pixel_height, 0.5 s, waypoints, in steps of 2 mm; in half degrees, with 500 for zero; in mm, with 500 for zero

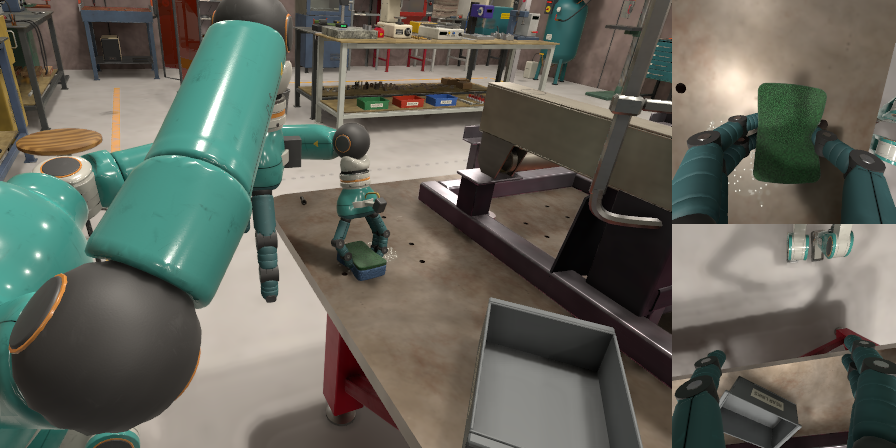R -74 275 457, 0 100 0, -27 0 96, 126, tips 0 -75 146, 12 74 147, -12 74 147. L 79 488 800, 15 96 -25, -85 0 -52, 43, tips 0 32 146, 12 -29 147, -12 -27 146. Camera 1268, 2 46 89, 100 -5 0

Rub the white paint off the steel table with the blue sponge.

R260249497500500500500 L346243388499500500485t500495499i500505499m500502500
